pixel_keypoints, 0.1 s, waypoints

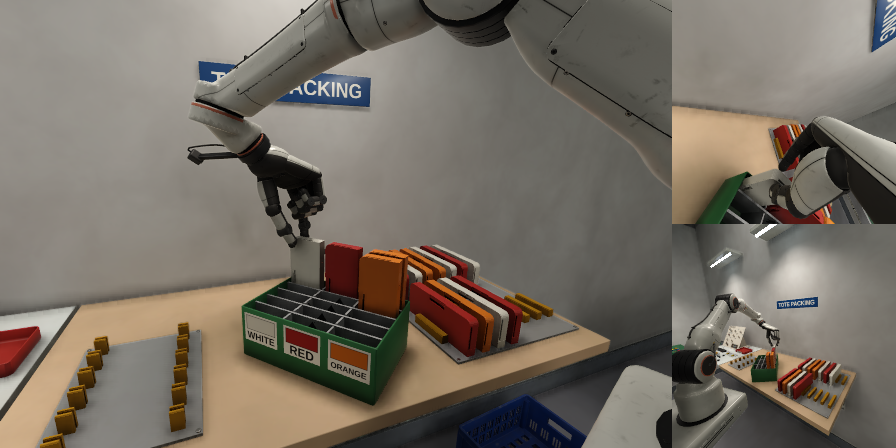R -82 22 716, 25 95 16, 48 -27 84, 11, tips 22 43 177, 22 90 179, 9 62 104, -14 58 92, -31 56 84. Base. Camera 395, 2 -97 -24

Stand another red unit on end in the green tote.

R446426500456510493466504501t500500500i500500500m500500501r500500501l501500501
